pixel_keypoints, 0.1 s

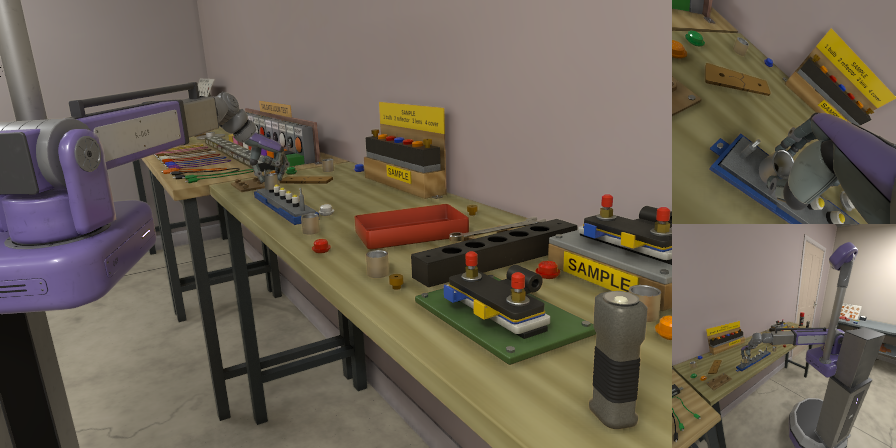R -180 -132 1576, 8 95 29, 91 -19 37, 31, tips 15 22 121, 24 68 123, 6 69 123, -8 29 64, -17 31 56. Base. Camera 387, -8 -95 -29

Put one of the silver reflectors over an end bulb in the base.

R430368501429434503441431500t502522493i498489498m500488496r500500499l500500501
